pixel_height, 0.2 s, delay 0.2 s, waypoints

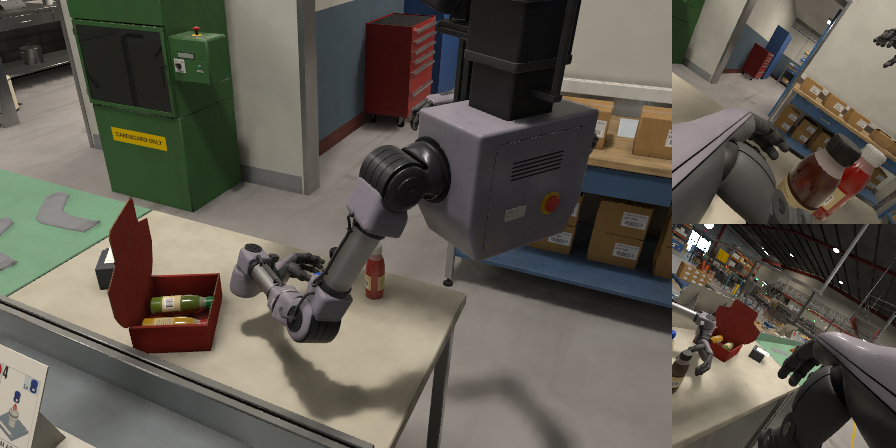R 262 565 1578, -43 89 -14, -89 -44 -9, 60, tips 15 9 124, 24 84 125, 5 84 125, -14 84 122, -36 85 110. L -53 865 1280, 94 34 5, 5 0 -100, 68, tips 15 -5 124, 24 -88 125, 5 -89 125, -15 -90 122, -35 -81 109. Base. Camera 966, 0 49 87, 100 1 0

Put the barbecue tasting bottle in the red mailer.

R425130401500500500499t500500500i500500500m500500500r500500500l500500500 L333276083500500500485t500492500i500508500m500508500r500508500l502508500 B500500500
